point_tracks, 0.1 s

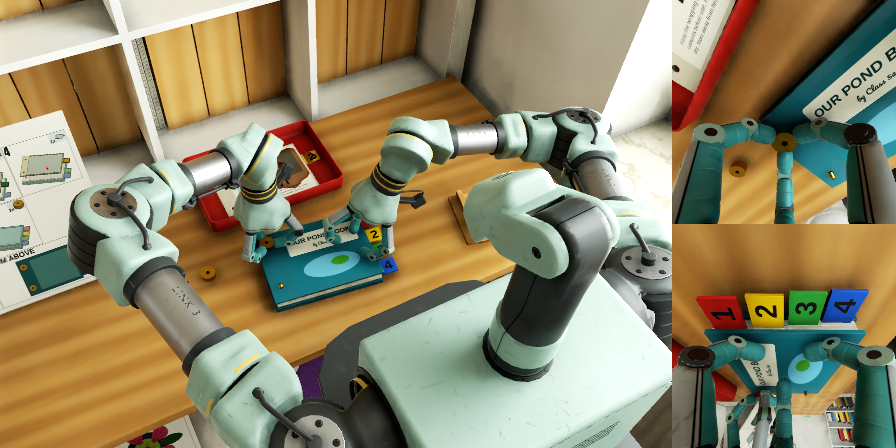R 25 34 1180, -39 67 63, -15 63 -76, 45, tips 0 -31 133, 27 16 133, -26 15 133. L -126 41 1180, 0 63 78, 100 -5 5, 21, tips 0 19 131, 16 -9 131, -16 -8 131. Base. Camera 977, 0 -63 -78
0: (377.1, 195.6, 1.105)
1: (351.0, 230.3, 1.205)
2: (346.4, 253.8, 1.155)
3: (0.000, -0.031, 0.133)
4: (0.027, 0.016, 0.133)
5: (-0.026, 0.015, 0.133)
10: (260.0, 202.3, 1.087)
11: (277.1, 244.9, 1.181)
12: (254.5, 246.1, 1.179)
13: (0.000, 0.019, 0.131)
14: (0.016, -0.009, 0.131)
15: (-0.016, -0.008, 0.131)
base: (0.000, 0.000, 0.000)

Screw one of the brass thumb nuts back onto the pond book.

0: (377.3, 197.9, 1.108)
1: (351.4, 232.0, 1.210)
2: (346.5, 256.5, 1.157)
3: (0.000, -0.032, 0.135)
4: (0.030, 0.015, 0.134)
10: (260.1, 202.1, 1.086)
11: (272.5, 247.4, 1.176)
12: (259.4, 243.3, 1.182)
13: (0.000, 0.010, 0.126)
14: (0.005, 0.001, 0.122)
15: (-0.003, -0.003, 0.121)
